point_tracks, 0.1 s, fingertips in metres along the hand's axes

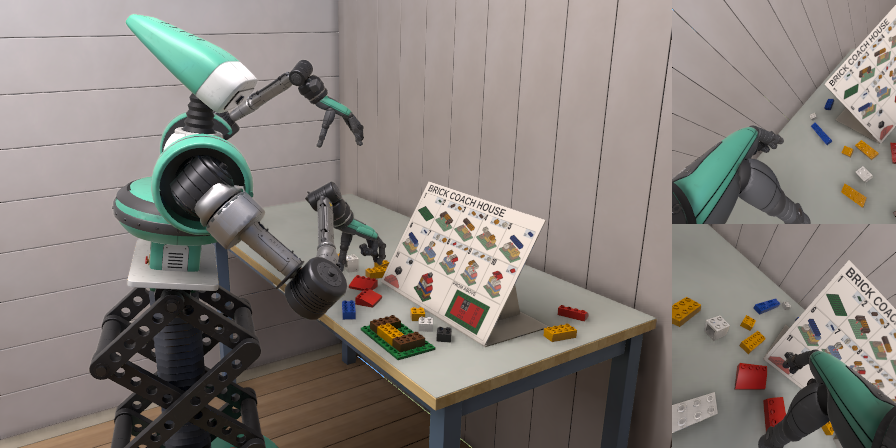R 60 100 1627, 2 96 29, 86 -17 48, 96, tips 15 -9 124, 24 104 125, 6 103 125, -10 40 66, -22 39 59. L 11 -233 1815, 1 96 30, -97 8 -21, 96, tips 15 12 123, 21 -106 124, 4 -106 125, -13 -107 122, -28 -104 102. Base. Camera 1426, -1 -96 -30
0: (358.0, 217.3, 1.592)
1: (339.1, 266.8, 1.599)
2: (377.4, 257.8, 1.655)
3 thumb: (0.015, -0.009, 0.124)
4 index: (0.024, 0.104, 0.125)
5 middle: (0.006, 0.103, 0.125)
6 ring: (-0.010, 0.040, 0.066)
7 little: (-0.022, 0.039, 0.059)
10: (338.4, 98.8, 1.779)
11: (318.9, 142.4, 1.802)
12: (358.5, 140.4, 1.827)
13 thumb: (0.015, 0.012, 0.123)
14 index: (0.021, -0.106, 0.124)
15 middle: (0.004, -0.106, 0.125)
16 ring: (-0.013, -0.107, 0.122)
17 little: (-0.028, -0.104, 0.102)
base: (0.000, 0.000, 0.000)

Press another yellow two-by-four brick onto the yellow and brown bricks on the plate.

0: (351.4, 209.4, 1.649)
1: (333.3, 257.3, 1.657)
2: (370.4, 248.7, 1.712)
4 index: (0.024, 0.103, 0.125)
5 middle: (0.007, 0.103, 0.125)
6 ring: (-0.010, 0.041, 0.065)
7 little: (-0.021, 0.039, 0.059)
10: (338.4, 98.8, 1.779)
11: (319.0, 142.4, 1.802)
12: (358.5, 140.4, 1.827)
